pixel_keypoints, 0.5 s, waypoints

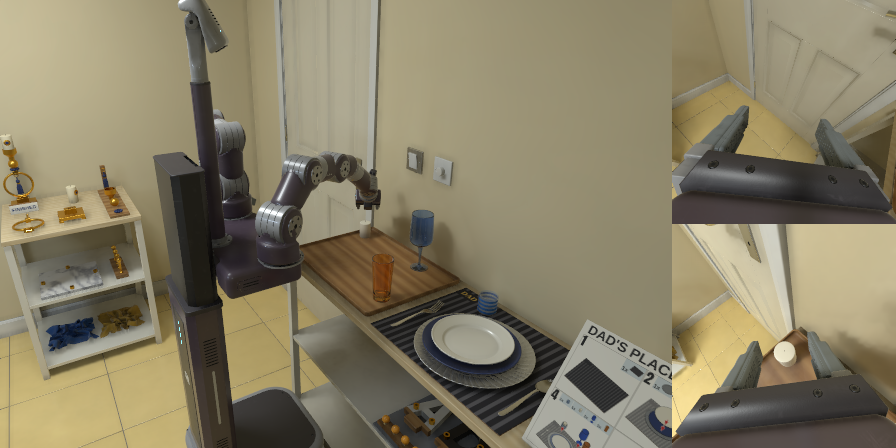R 128 -75 1961, 5 29 96, 100 3 -6, 64. L -390 -100 2044, 39 16 91, 90 14 -41, 94. Base. Camera 1674, 0 -92 -40

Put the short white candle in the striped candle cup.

R529478523518491522538492522 L390454500418466500396461500 B500500500
